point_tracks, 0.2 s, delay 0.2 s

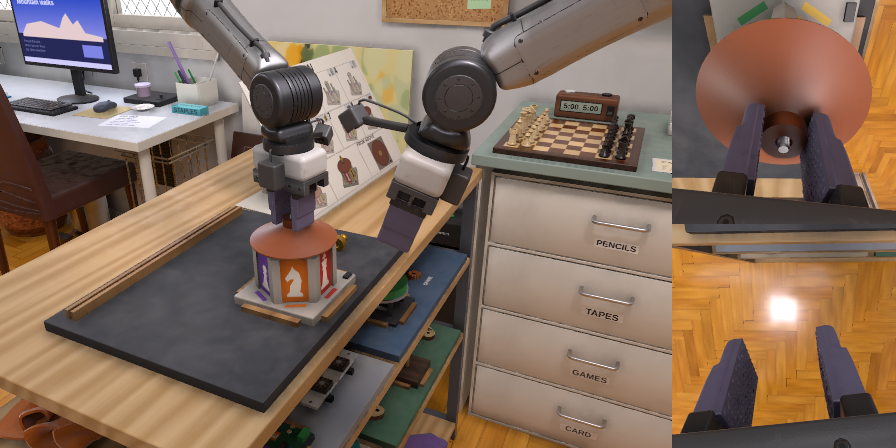R 76 3 701, -29 82 50, 31 -42 86, 44. L -62 -12 870, 2 90 43, 79 25 -56, 29. Base. Camera 513, -2 -90 -43
0: (439.4, 133.4, 0.641)
1: (394.4, 237.5, 0.674)
2: (406.2, 214.4, 0.729)
10: (287.3, 134.4, 0.818)
11: (304.5, 219.0, 0.856)
12: (279.1, 210.7, 0.883)
base: (0.000, 0.000, 0.000)

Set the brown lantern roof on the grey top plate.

0: (439.3, 133.2, 0.641)
1: (394.2, 237.3, 0.674)
2: (406.0, 214.3, 0.729)
10: (287.5, 136.1, 0.819)
11: (308.3, 221.7, 0.854)
12: (276.2, 211.3, 0.888)
